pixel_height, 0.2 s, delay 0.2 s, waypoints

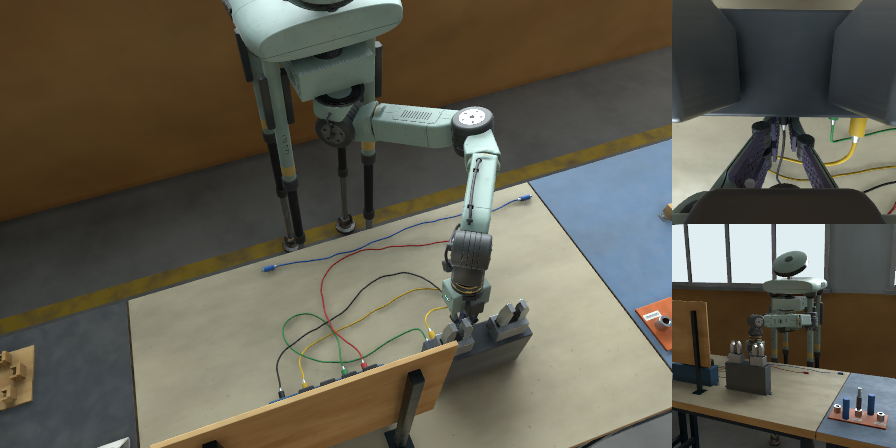R 232 1014 464, 6 99 -16, -95 0 -32, 11. Base. Camera 1099, -4 80 59, 100 4 0

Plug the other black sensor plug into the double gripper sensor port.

R460324084498501499489 B499500500
